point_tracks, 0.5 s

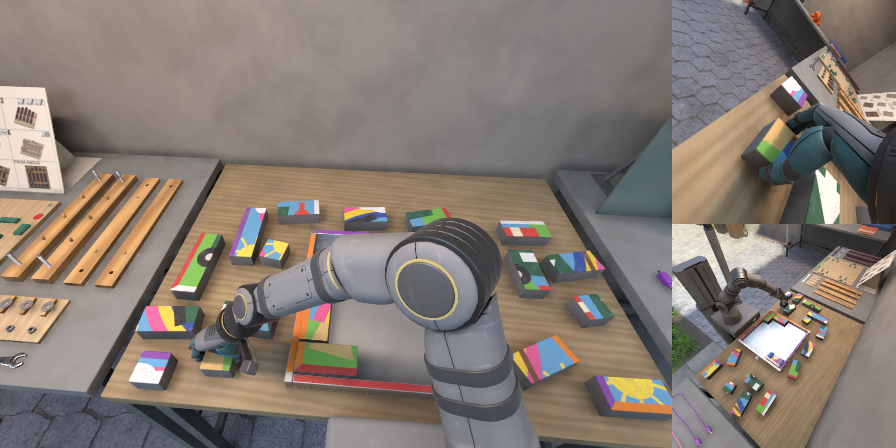R -228 262 641, 0 70 71, -100 -3 3, 53, tips 13 6 105, 17 72 106, 3 72 105. Base. Camera 670, 0 -70 -71
0: (201.5, 327.4, 0.555)
1: (237.5, 357.2, 0.640)
2: (200.7, 355.5, 0.642)
3: (0.013, 0.006, 0.105)
4: (0.017, 0.072, 0.106)
5: (0.003, 0.072, 0.105)
base: (0.000, 0.000, 0.000)

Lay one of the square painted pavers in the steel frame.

0: (216.9, 311.8, 0.531)
1: (248.3, 344.7, 0.616)
2: (217.8, 343.3, 0.617)
3: (0.014, 0.029, 0.102)
4: (0.017, 0.058, 0.105)
5: (0.003, 0.062, 0.103)
